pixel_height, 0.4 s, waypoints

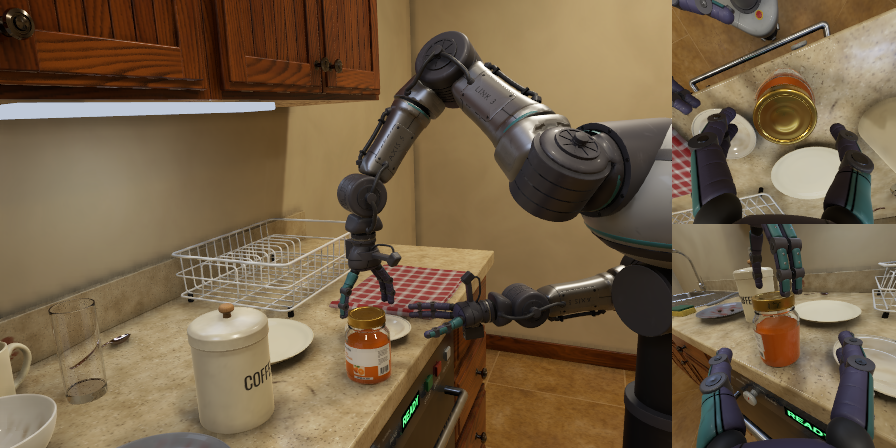R 119 330 766, -99 7 -10, -10 0 100, 83, tips 0 -50 96, 8 49 97, -8 49 97. L 31 287 745, 0 100 0, -80 0 -61, 78, tips 0 45 96, 8 -44 97, -8 -44 97. Camera 408, -1 21 98, 100 6 0

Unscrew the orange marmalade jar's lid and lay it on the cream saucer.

R421320078 L365314104500500500486t500490502i500509502m500509502
